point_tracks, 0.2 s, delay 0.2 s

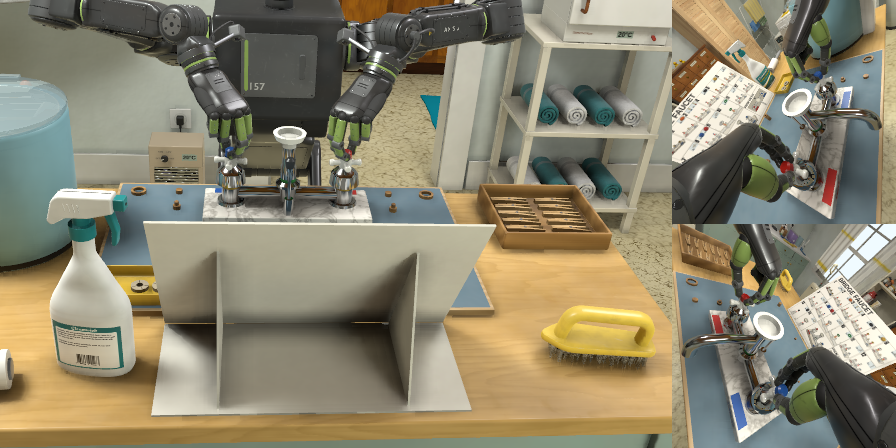R -185 -133 1402, -6 86 50, 71 39 -59, 9, tips 15 37 123, 24 59 124, 6 61 124, -10 43 56, -22 42 51. L 19 -131 1424, -7 86 50, 61 -36 70, 9, tips 15 -35 123, 24 -58 125, 5 -60 125, -10 -43 56, -22 -42 51. Base. Camera 744, 7 -86 -50
0: (228.9, 81.8, 1.342)
1: (224.0, 144.4, 1.410)
2: (234.3, 149.9, 1.393)
3: (0.015, 0.037, 0.123)
4: (0.024, 0.059, 0.124)
5: (0.006, 0.061, 0.124)
6: (-0.010, 0.043, 0.056)
7: (-0.022, 0.042, 0.051)
10: (351.3, 85.3, 1.364)
11: (350.8, 147.1, 1.434)
12: (341.0, 151.9, 1.414)
13: (0.015, -0.035, 0.123)
14: (0.024, -0.058, 0.125)
15: (0.005, -0.060, 0.125)
16: (-0.010, -0.043, 0.056)
17: (-0.022, -0.042, 0.051)
base: (0.000, 0.000, 0.000)

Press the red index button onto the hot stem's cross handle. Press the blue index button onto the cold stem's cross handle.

0: (229.4, 80.5, 1.340)
1: (225.9, 144.0, 1.406)
2: (233.1, 147.8, 1.395)
3: (0.017, 0.059, 0.114)
4: (0.022, 0.049, 0.120)
5: (0.006, 0.050, 0.120)
6: (-0.010, 0.042, 0.056)
7: (-0.021, 0.041, 0.051)
10: (351.4, 83.9, 1.363)
11: (349.5, 146.5, 1.430)
12: (342.7, 149.8, 1.416)
13: (0.017, -0.055, 0.115)
14: (0.022, -0.048, 0.121)
15: (0.005, -0.052, 0.121)
17: (-0.021, -0.042, 0.051)
